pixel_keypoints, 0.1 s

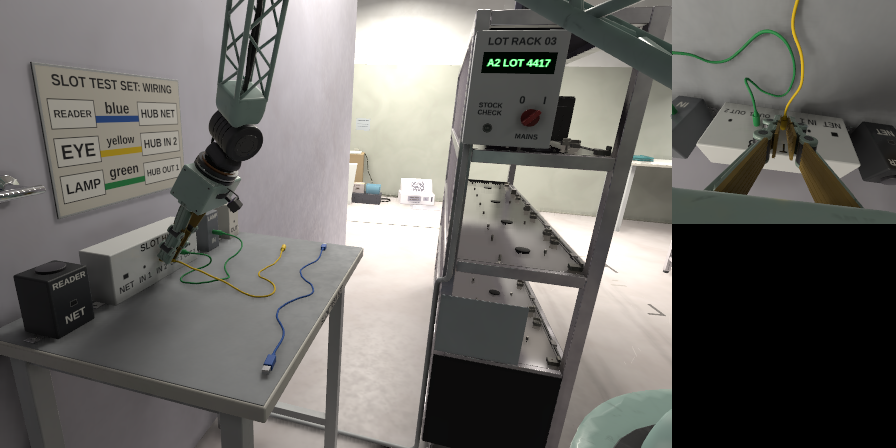R -394 66 916, -56 74 37, -26 27 -93, 12. Base. Camera 418, 4 -96 -29

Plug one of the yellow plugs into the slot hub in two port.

R356484500337537494331542506 B500500500
